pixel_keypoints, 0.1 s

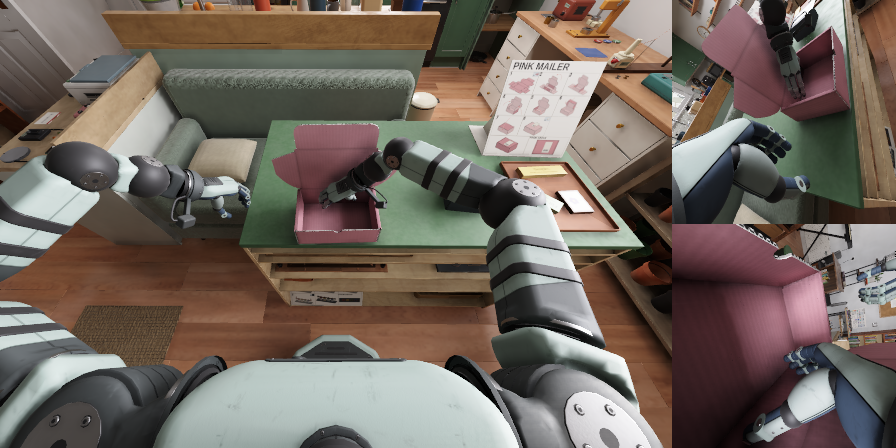R 9 -71 708, 0 19 98, -97 23 -5, 81, tips 13 -10 103, 18 89 104, 3 89 105, -10 90 102. L -249 -38 563, 0 53 85, -71 60 -37, 36, tips 13 -15 104, 17 -64 105, 3 -64 105, -11 -64 102. Base. Head 0 57. Camera 1441, 0 -54 -84

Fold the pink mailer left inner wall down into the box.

R502440513517455511486465511t499500500i500500500m500500500r500500500 L379425501392485503409469498t500500500i500500500m500499500r500500500 B500500500
